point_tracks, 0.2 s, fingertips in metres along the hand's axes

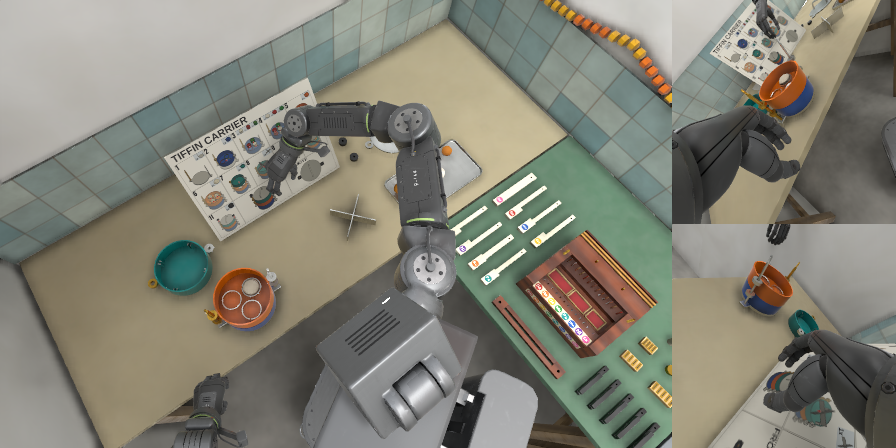R -137 -108 1221, 0 38 93, -68 68 -27, 46, tips 13 10 104, 20 68 105, 5 68 105, -9 34 55, -18 33 50. L -253 387 1024, 0 37 93, 11 92 -37, 24, tips 13 -21 104, 18 -58 105, 3 -58 105, -10 -58 102, -23 -59 92. Base. Camera 2026, 0 -37 -93
0: (279.1, 160.5, 1.110)
1: (293.0, 175.2, 1.230)
2: (275.6, 191.1, 1.212)
3 thumb: (0.013, 0.010, 0.104)
4 index: (0.020, 0.068, 0.105)
5 middle: (0.005, 0.068, 0.105)
6 ring: (-0.009, 0.034, 0.055)
7 little: (-0.018, 0.033, 0.050)
10: (209.3, 392.9, 0.913)
11: (223.3, 404.6, 1.016)
12: (223.0, 384.0, 1.032)
13 thumb: (0.013, -0.021, 0.104)
14 index: (0.018, -0.058, 0.105)
15 middle: (0.003, -0.058, 0.105)
16 ring: (-0.010, -0.058, 0.102)
17 little: (-0.023, -0.059, 0.092)
base: (0.000, 0.000, 0.000)

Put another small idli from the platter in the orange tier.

0: (280.2, 158.8, 1.113)
1: (293.9, 173.8, 1.233)
2: (275.9, 189.1, 1.215)
10: (209.2, 392.9, 0.913)
11: (223.2, 404.6, 1.016)
12: (222.9, 384.1, 1.032)
13 thumb: (0.013, -0.021, 0.105)
14 index: (0.018, -0.057, 0.105)
17 little: (-0.023, -0.060, 0.092)
base: (0.000, 0.000, 0.001)
